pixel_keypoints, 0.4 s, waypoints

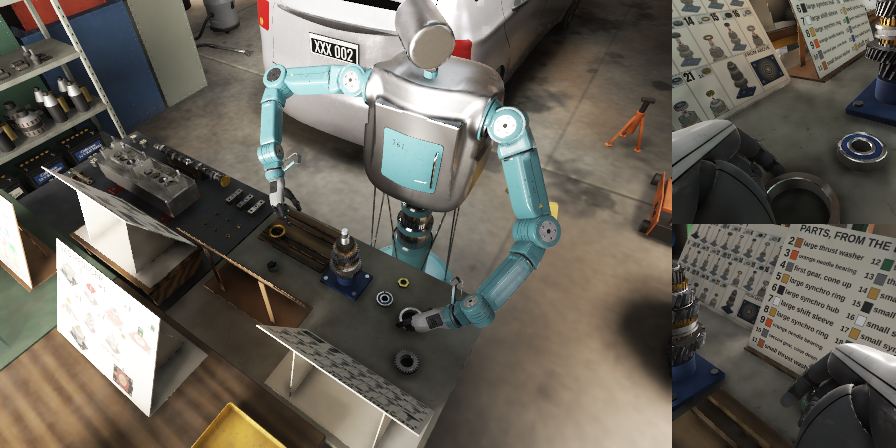R -143 -28 1355, 50 70 51, -35 70 -62, 40, tips 15 9 124, 15 85 126, 6 43 74. L 230 286 1201, -20 20 96, 91 -33 26, 52, tips 15 -2 124, 15 -93 126, 6 -43 74. Base. Camera 1105, -4 -67 -74

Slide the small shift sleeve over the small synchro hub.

R437447500460478498455493502i500500500m500500500 L591641500582635497568645502t501471498i501527499m500500496 B500500500
